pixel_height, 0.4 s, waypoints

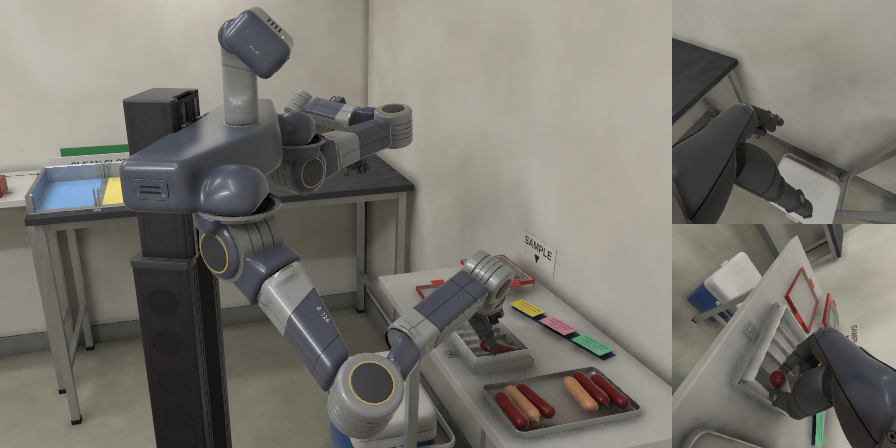R 283 644 1041, 39 92 5, -19 3 98, 10, tips 15 29 124, 15 62 126, 7 45 63, -10 43 56, -22 42 51. L 53 493 1714, 40 84 -36, -50 -13 -85, 96, tips 15 12 123, 21 -106 124, 4 -106 125, -13 -107 122, -28 -104 102. Base. Camera 694, 0 36 93, 100 1 0

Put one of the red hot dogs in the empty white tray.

R487343049500500500490t501511497i501490497m500500500r500500500l500500500 L355169201500500500500 B500500500
